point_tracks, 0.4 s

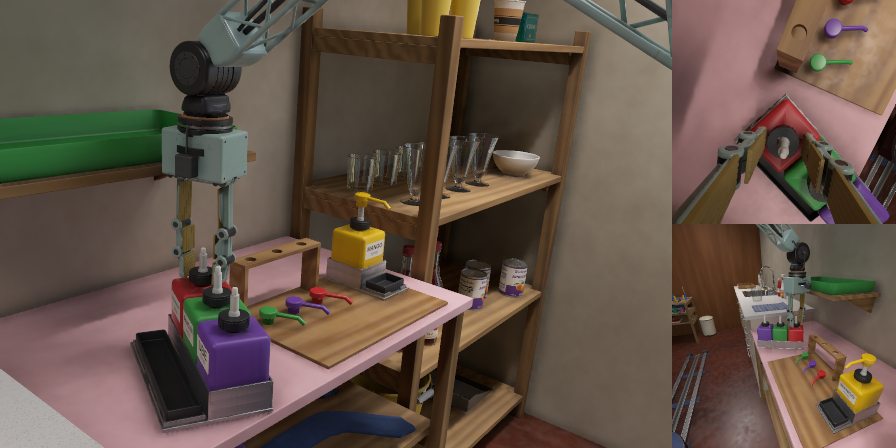R -232 73 1147, -7 95 29, 91 18 -37, 55. Base. Camera 580, 7 -95 -29
0: (203.3, 198.7, 1.112)
1: (184.8, 260.6, 1.160)
2: (220.6, 269.4, 1.133)
base: (0.000, 0.000, 0.000)

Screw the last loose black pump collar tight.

0: (203.3, 198.7, 1.112)
1: (193.9, 263.0, 1.152)
2: (211.1, 266.8, 1.141)
